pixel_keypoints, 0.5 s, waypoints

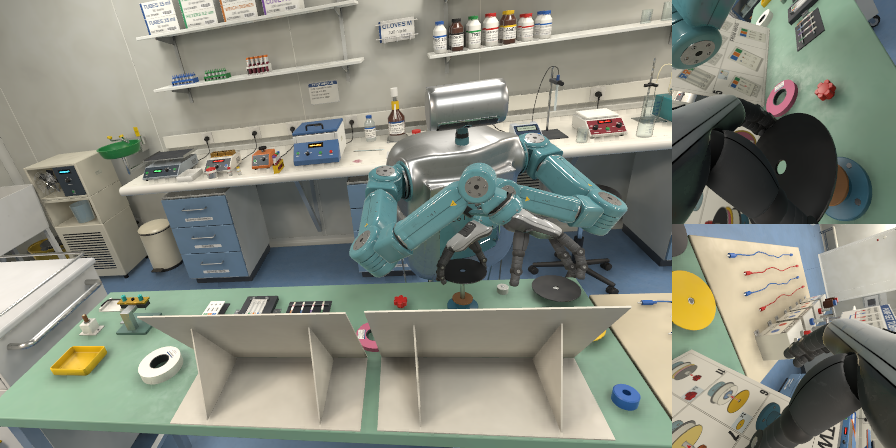R 400 100 753, 14 99 -3, 99 -14 -3, 96, tips 15 -12 123, 21 106 124, 4 106 125. L 326 124 1013, 16 92 35, 95 -24 20, 96, tips 16 13 121, 21 -112 121, 4 -109 122. Base. Camera 715, -14 -89 -44

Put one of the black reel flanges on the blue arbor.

R697484500t500500500 L623515509643571507606587508t499492502i499513504m500503500
